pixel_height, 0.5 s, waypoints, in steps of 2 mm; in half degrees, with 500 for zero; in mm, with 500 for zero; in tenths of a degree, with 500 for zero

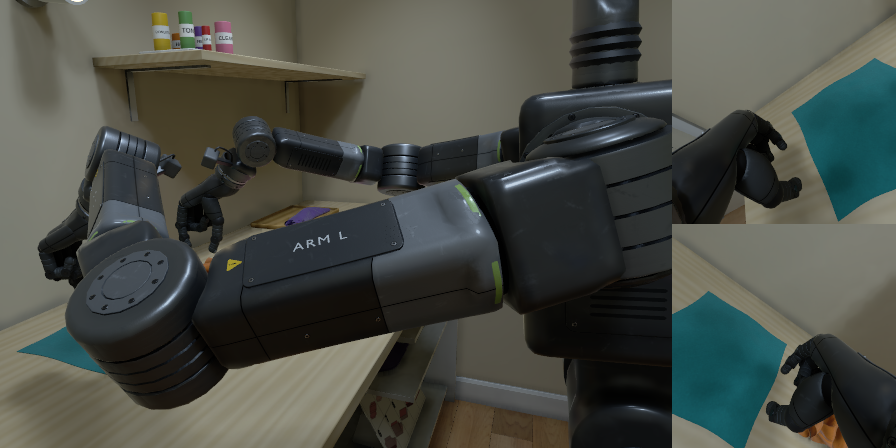R -260 250 886, -7 100 -5, -93 -4 38, 25, tips 15 19 124, 15 75 125, 6 43 74, -10 40 66, -21 39 60. L -352 251 663, -1 100 8, 93 4 -37, 25, tips 15 -19 124, 15 -75 125, 6 -44 74, -10 -40 66, -21 -40 60. Base. Camera 1191, 0 24 97, 100 2 0

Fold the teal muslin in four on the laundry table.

R201263451500500500501t500500500i500500500m500500499r500500500l500500500 L098314450500500500499t500500500i500500500m500500500l500500500
